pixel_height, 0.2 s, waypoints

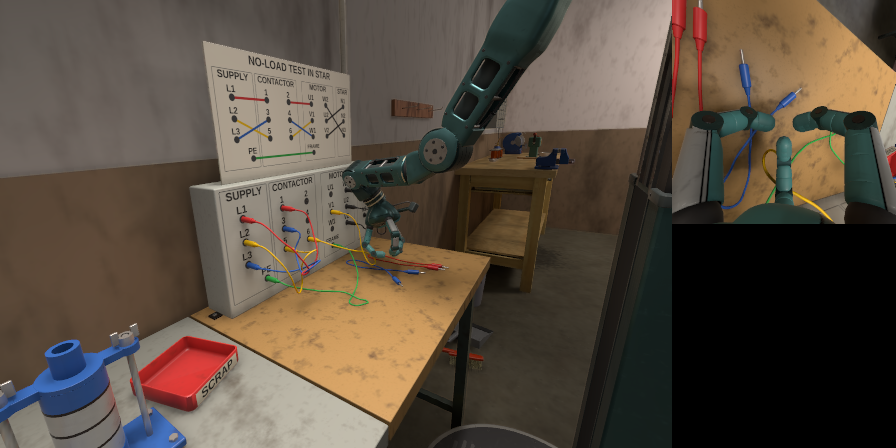R 136 322 797, 13 85 -51, -73 -26 -62, 24, tips 0 -20 137, 17 10 136, -17 10 136. Base. Camera 381, -1 27 96, 100 4 0

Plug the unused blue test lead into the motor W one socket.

R392264044500499500501t500500500i500500500m500500500 B500500500
